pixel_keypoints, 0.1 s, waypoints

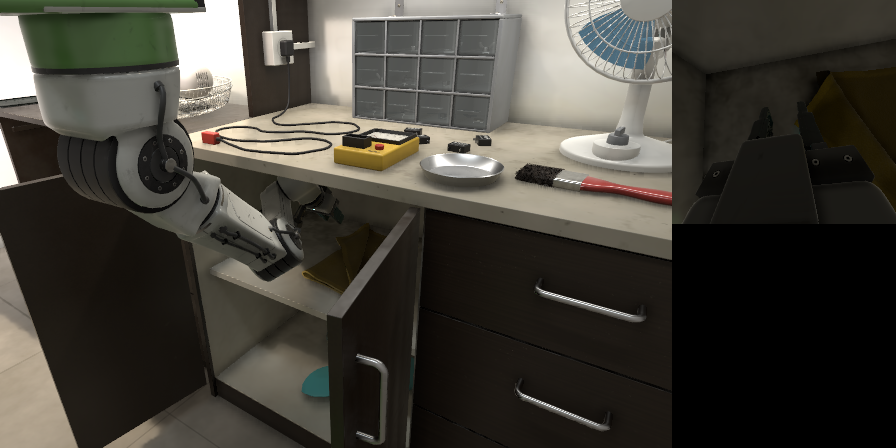R -9 -21 1330, 40 39 83, 84 21 -51, 37. Camera 1018, -2 -91 -41

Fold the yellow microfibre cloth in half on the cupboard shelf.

R478464500488487500504493500
